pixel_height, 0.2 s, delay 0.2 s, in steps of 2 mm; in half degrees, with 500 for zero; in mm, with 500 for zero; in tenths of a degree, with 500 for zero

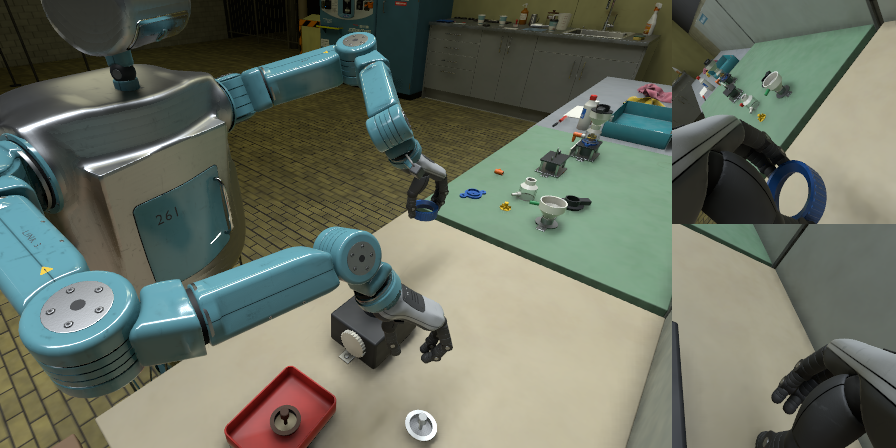R 118 496 393, 0 100 0, 100 0 -5, 30, tips 15 25 124, 21 69 126, 4 69 125. L 195 439 723, 0 100 0, -85 0 -53, 50, tips 15 -14 125, 21 -79 125, 4 -78 125. Base. Camera 1450, 0 55 83, 100 0 0

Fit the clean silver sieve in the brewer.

R428393466499509499501t500500500i500500500 L423207505500500500485t501474495i499518497m501508498
